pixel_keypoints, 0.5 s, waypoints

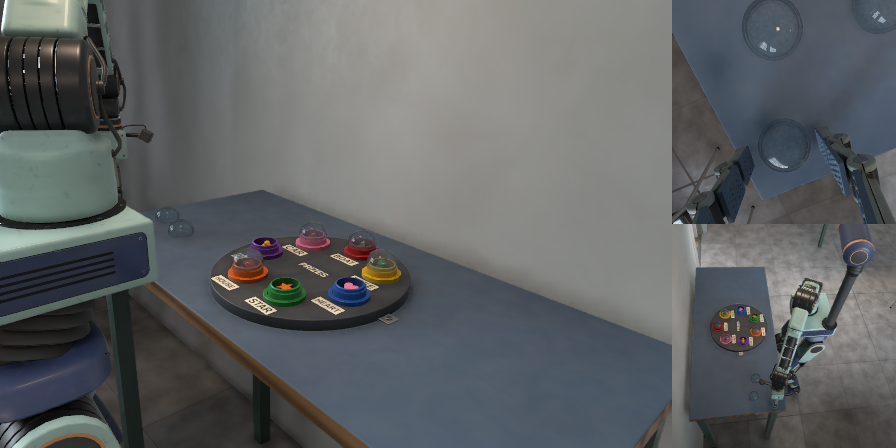R -498 -31 1181, -4 94 33, 56 29 -78, 68. Base. Camera 412, 4 -94 -33

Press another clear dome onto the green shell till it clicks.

R274406503277478494283490512 B500501500
